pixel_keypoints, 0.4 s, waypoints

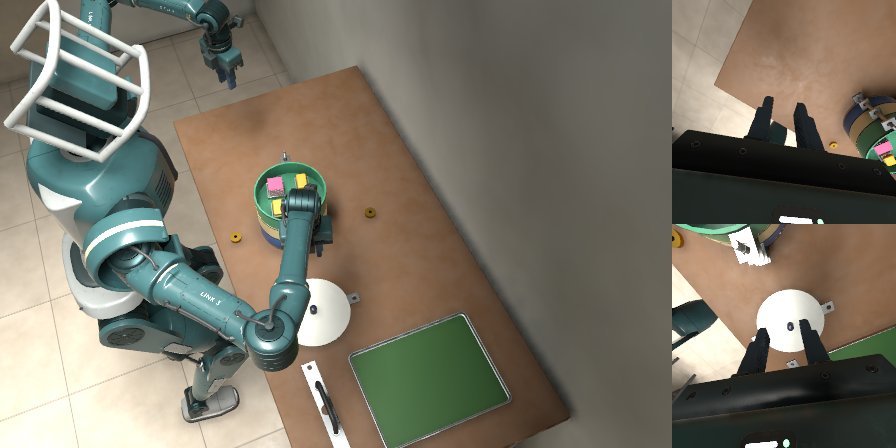R -64 64 1440, 1 49 87, 99 -10 5, 39. L -285 -376 1670, 1 54 84, 72 58 -38, 28. Base. Camera 1435, -1 -53 -85

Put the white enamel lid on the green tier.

R471556515461594512487592512 L383233500397292500385279500 B500500500
